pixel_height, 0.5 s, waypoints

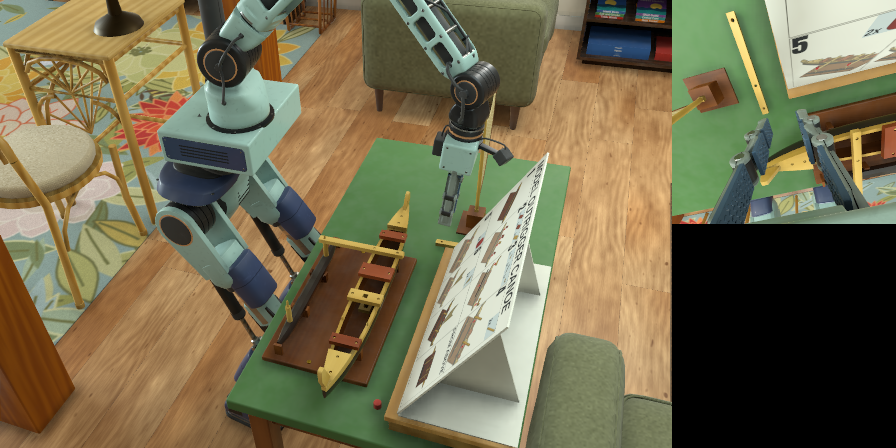R 175 866 1071, -11 99 3, -33 -1 -95, 35. Base. Camera 1001, -4 64 77, 100 6 0

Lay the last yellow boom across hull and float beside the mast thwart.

R477223076496500487499 B500500500
